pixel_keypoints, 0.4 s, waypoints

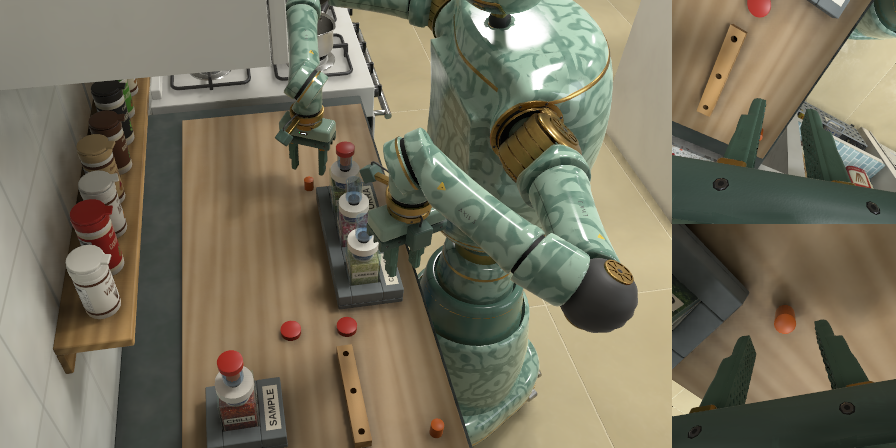R -60 -128 1473, 0 71 71, -95 -23 22, 52. L 105 62 1056, 0 70 71, 90 -31 31, 32. Base. Camera 1037, 0 -70 -71

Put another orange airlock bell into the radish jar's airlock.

R470365517485433517459424515 L571475500 B500500500
